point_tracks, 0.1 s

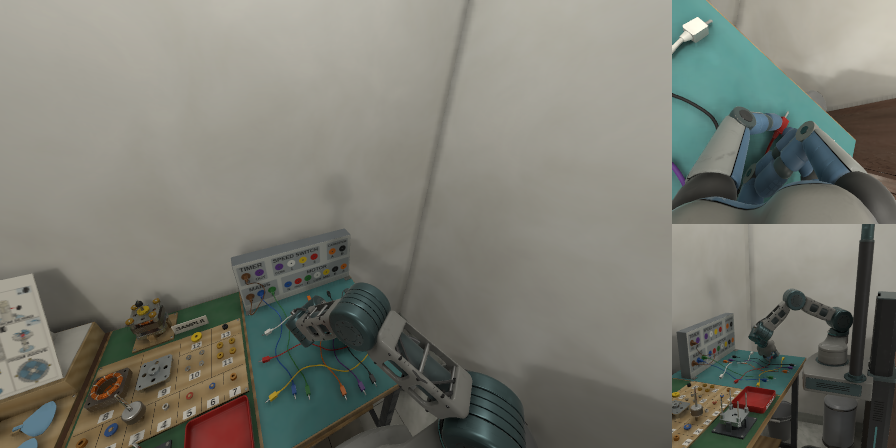R 108 384 810, 66 48 58, 36 47 -80, 7, tips 0 -17 157, -23 0 94, 0 9 157, 17 0 122. Base. Camera 760, 0 -86 -51
0: (343.8, 321.6, 0.741)
1: (363.2, 325.9, 0.821)
2: (366.7, 332.3, 0.799)
3: (0.000, -0.017, 0.157)
4: (-0.023, 0.000, 0.094)
5: (0.000, 0.009, 0.157)
6: (0.017, 0.000, 0.122)
base: (0.000, 0.000, 0.000)

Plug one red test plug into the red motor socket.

0: (343.8, 321.6, 0.741)
1: (363.7, 326.7, 0.818)
2: (366.3, 331.5, 0.802)
3: (0.000, -0.008, 0.153)
4: (-0.024, 0.000, 0.099)
5: (0.000, -0.004, 0.149)
6: (0.024, 0.000, 0.108)
